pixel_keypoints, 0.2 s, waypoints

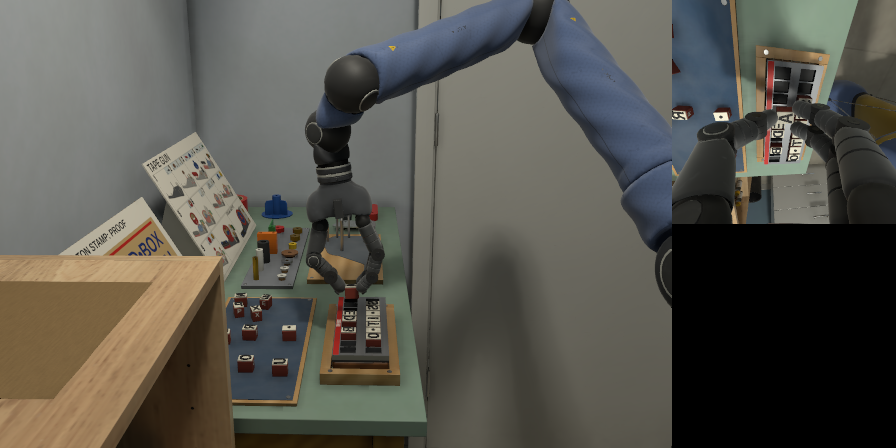R 24 99 1118, 14 97 21, 99 -13 -5, 17, tips 0 -20 176, 15 20 178, -15 20 178. Base. Camera 523, -1 -96 -29

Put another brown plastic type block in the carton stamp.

R517481521521579519533576519t500505498i500494498m500494498 B500500500
